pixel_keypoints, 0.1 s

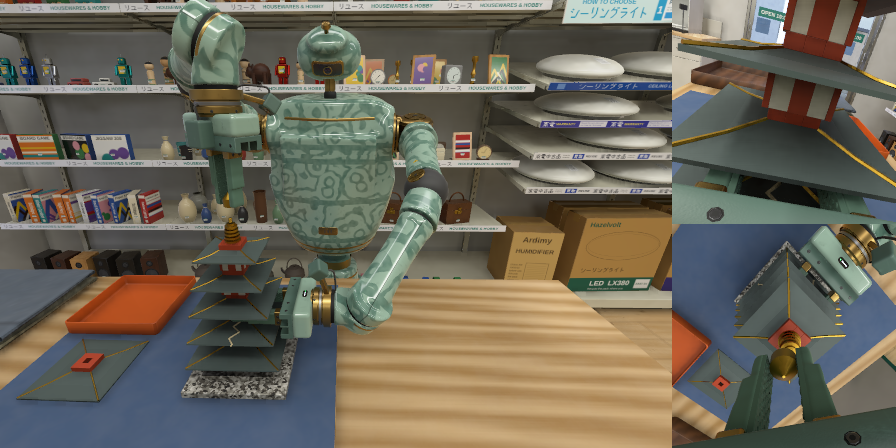R -163 -41 485, 0 93 36, 83 21 -52, 21. L -159 139 546, -100 -1 3, 3 -37 93, 45. Base. Camera 459, 0 -93 -36

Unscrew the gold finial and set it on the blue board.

R391329578395442569406447574 L477620500412605493403635510
